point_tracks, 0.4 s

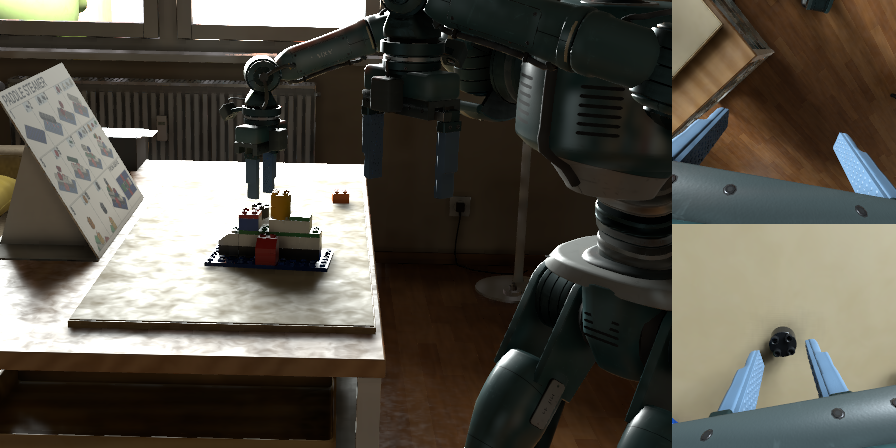R -136 -63 2027, -3 97 26, 44 -22 87, 45. L 80 -53 1253, -2 97 25, 61 22 -76, 110. Base. Camera 520, 2 -97 -25
0: (260.7, 122.7, 1.996)
1: (251.1, 191.8, 1.999)
2: (268.9, 184.8, 2.055)
10: (410.5, 68.4, 1.222)
11: (446.0, 186.9, 1.203)
12: (369.6, 165.6, 1.303)
base: (0.000, 0.000, 0.000)

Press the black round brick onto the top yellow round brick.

0: (260.4, 131.9, 1.999)
1: (250.8, 200.9, 2.002)
2: (268.6, 193.7, 2.058)
10: (410.4, 68.5, 1.222)
11: (445.9, 187.0, 1.203)
12: (369.6, 165.7, 1.303)
